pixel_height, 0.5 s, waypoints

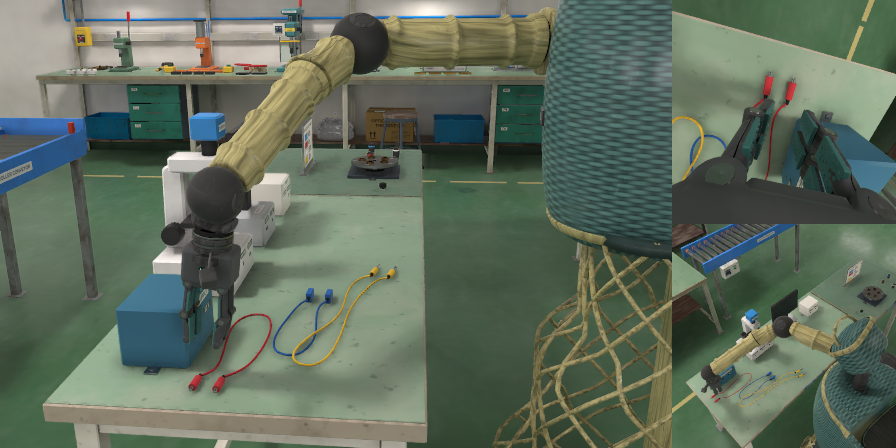R -216 510 1035, -13 99 4, -97 -14 19, 36. Base. Camera 598, 0 31 95, 100 1 0

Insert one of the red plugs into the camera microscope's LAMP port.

R204368018497540484500 B500500500
